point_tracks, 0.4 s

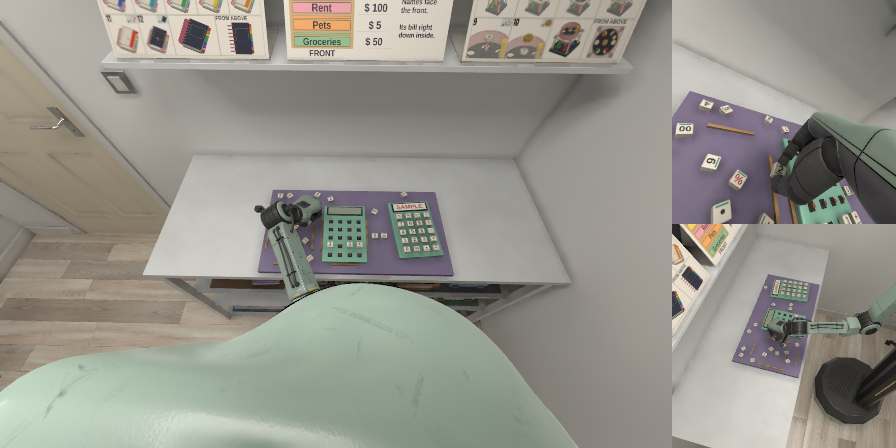R -107 -16 985, 4 46 89, 53 -76 37, 6, tips 19 37 148, 21 73 150, 8 52 81, -14 49 73. Base. Camera 1754, 0 -53 -85
0: (301.8, 201.5, 0.879)
1: (304.6, 221.3, 0.980)
2: (308.6, 216.0, 0.990)
3: (0.019, 0.037, 0.148)
4: (0.021, 0.073, 0.150)
5: (0.008, 0.052, 0.081)
6: (-0.014, 0.049, 0.073)
base: (0.000, 0.000, 0.000)

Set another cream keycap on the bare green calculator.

0: (321.7, 212.2, 0.847)
1: (323.0, 230.9, 0.949)
2: (324.8, 226.1, 0.958)
3: (0.021, 0.052, 0.144)
4: (0.023, 0.059, 0.146)
5: (0.008, 0.053, 0.076)
6: (-0.014, 0.051, 0.068)
